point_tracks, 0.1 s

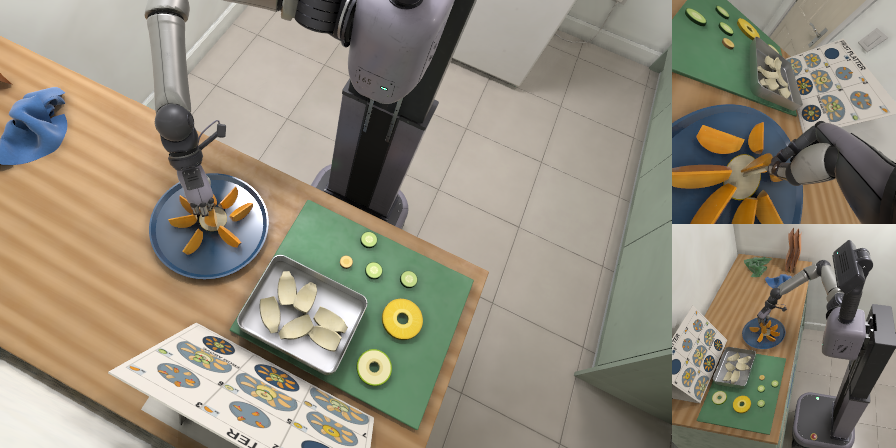R -278 -39 1011, -9 42 90, 35 86 -37, 0, tips 13 33 105, 14 42 105, 6 37 63, -8 34 56. Base. Camera 1016, 10 -42 -90
0: (197.7, 176.9, 0.902)
1: (206.1, 201.2, 1.014)
2: (208.4, 209.0, 1.007)
3: (0.013, 0.033, 0.105)
4: (0.014, 0.042, 0.105)
5: (0.006, 0.037, 0.063)
6: (-0.008, 0.034, 0.056)
base: (0.000, 0.000, 0.000)

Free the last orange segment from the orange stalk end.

0: (197.6, 177.0, 0.903)
1: (206.0, 201.3, 1.014)
2: (208.3, 209.1, 1.007)
3: (0.013, 0.038, 0.103)
4: (0.014, 0.039, 0.104)
5: (0.006, 0.037, 0.060)
6: (-0.008, 0.034, 0.053)
